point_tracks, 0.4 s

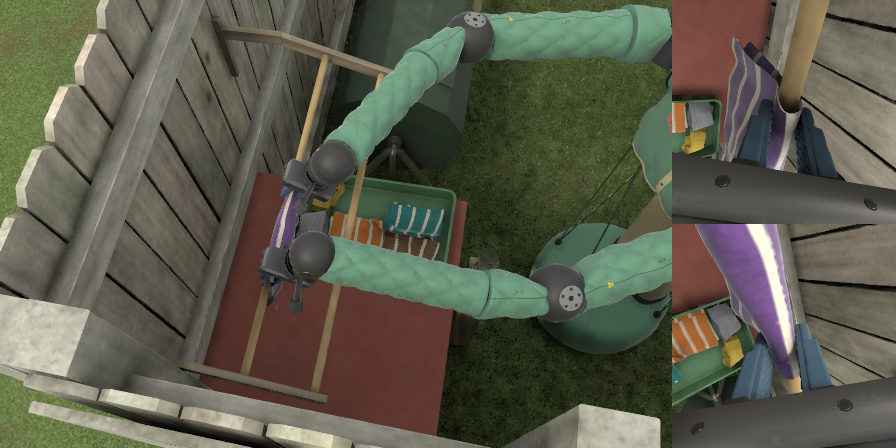R -101 -67 1419, -46 26 85, -87 -35 -36, 21. L -138 111 1338, -46 26 85, -87 -34 -36, 21. Base. Camera 1820, -8 -41 -91
0: (313.1, 176.3, 1.317)
1: (298.3, 196.5, 1.426)
2: (282.2, 190.0, 1.412)
10: (292.7, 263.6, 1.236)
11: (261.3, 272.1, 1.331)
12: (278.6, 278.1, 1.346)
base: (0.000, 0.000, 0.000)

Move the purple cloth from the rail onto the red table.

0: (315.4, 174.2, 1.307)
1: (299.7, 194.8, 1.416)
2: (284.5, 188.6, 1.402)
10: (295.3, 262.5, 1.228)
11: (264.0, 271.2, 1.323)
12: (279.6, 276.7, 1.337)
